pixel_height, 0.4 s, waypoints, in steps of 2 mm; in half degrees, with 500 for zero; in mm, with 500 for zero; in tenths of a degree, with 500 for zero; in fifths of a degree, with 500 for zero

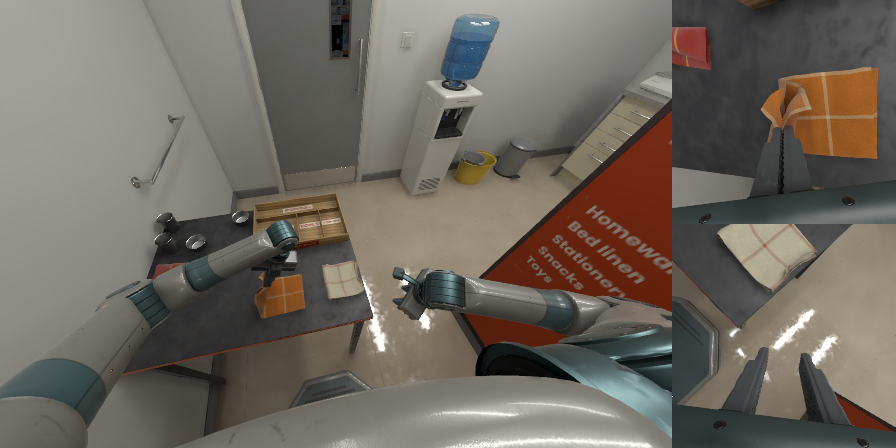R 208 694 279, -7 94 33, 63 -22 75, 40. L -237 723 337, -36 93 -8, 91 37 19, 2. Base. Head -12 50. Camera 1634, 0 77 64, 100 0 0

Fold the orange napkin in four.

R400294470 L273282448498500507498 B500500499
